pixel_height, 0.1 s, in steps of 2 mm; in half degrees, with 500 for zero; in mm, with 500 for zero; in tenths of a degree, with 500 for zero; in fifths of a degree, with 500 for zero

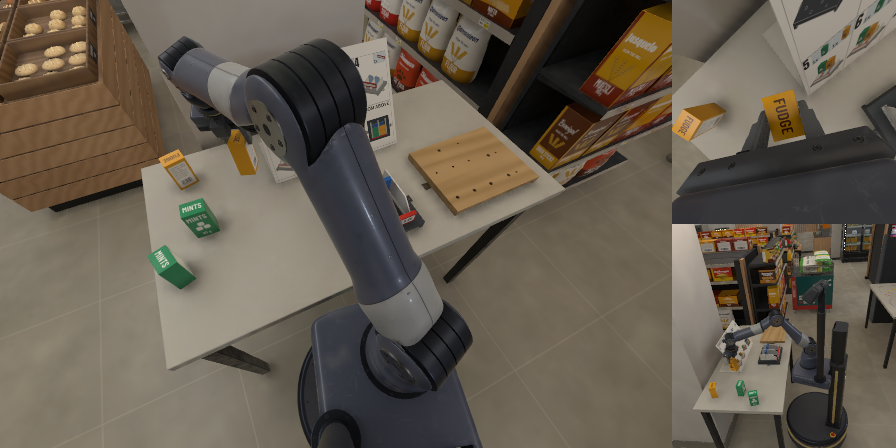R -242 480 541, 5 96 28, 100 -6 4, 41. Base. Head -9 58. Camera 1505, 0 85 52, 100 0 0

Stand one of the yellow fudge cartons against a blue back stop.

R249143524492469498498 B500500500 E499499
